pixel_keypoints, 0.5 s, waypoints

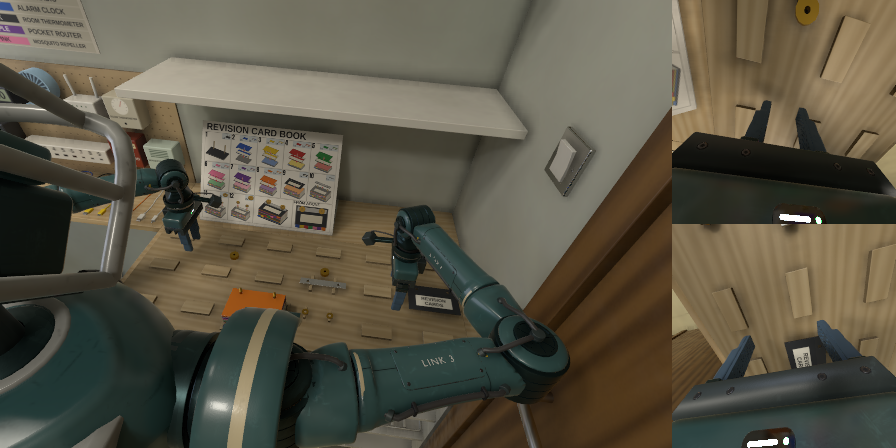R 143 153 791, -7 76 65, 11 -64 76, 88. L -389 46 899, -6 75 66, -11 65 -75, 36. Base. Camera 700, 6 -76 -65

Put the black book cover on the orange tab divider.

R612547538601625537596572533 L346472500 B500500500
